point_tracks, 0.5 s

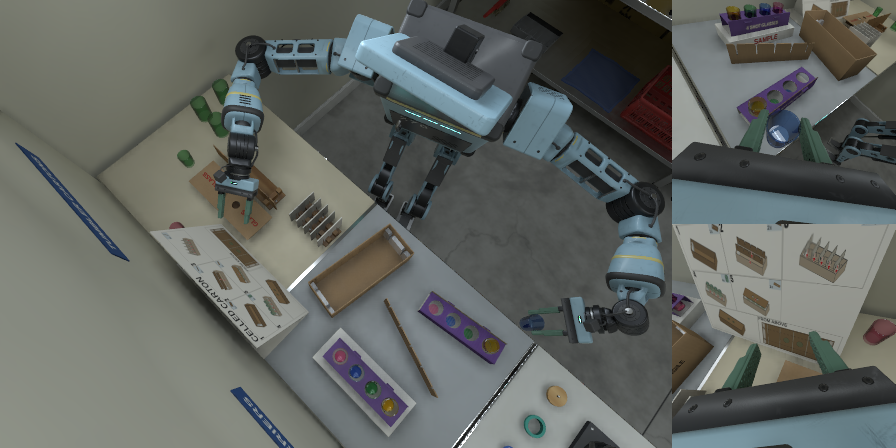R -301 -22 1129, -18 93 31, -97 -22 7, 68. L 537 265 1035, -80 20 56, -1 -95 33, 43. Base. Camera 2054, 0 -32 -95
0: (237.0, 176.1, 1.092)
1: (247.1, 218.9, 1.126)
2: (218.5, 212.4, 1.132)
10: (586.3, 318.9, 0.968)
11: (532.2, 309.6, 1.045)
12: (536.3, 333.5, 1.025)
base: (0.000, 0.000, 0.000)

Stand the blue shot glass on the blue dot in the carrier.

0: (237.1, 176.2, 1.092)
1: (247.2, 219.0, 1.126)
2: (218.5, 212.5, 1.132)
10: (586.3, 318.9, 0.968)
11: (532.5, 311.2, 1.044)
12: (536.1, 332.1, 1.026)
base: (0.007, -0.049, -0.040)
